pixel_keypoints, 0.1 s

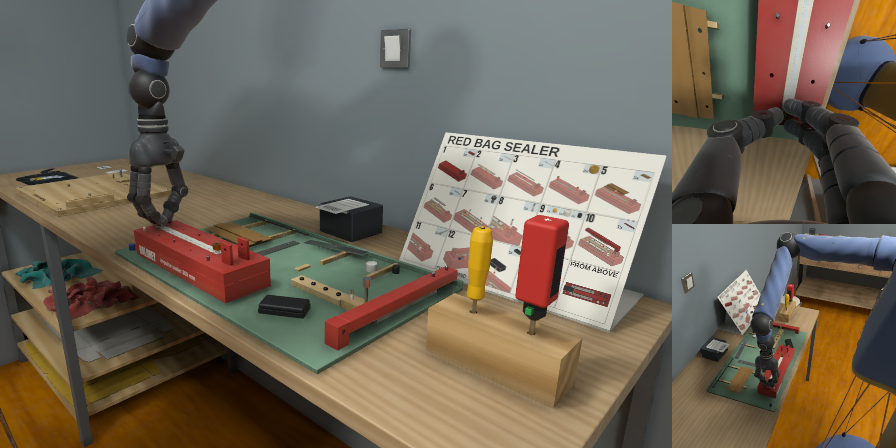R -377 -20 1087, -1 96 29, -63 22 -74, 0, tips 0 -12 177, 15 9 177, -15 11 178. Camera 406, 0 -95 -30

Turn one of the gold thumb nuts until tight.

R320404499332484497319487500t500504498i500500500m500497499
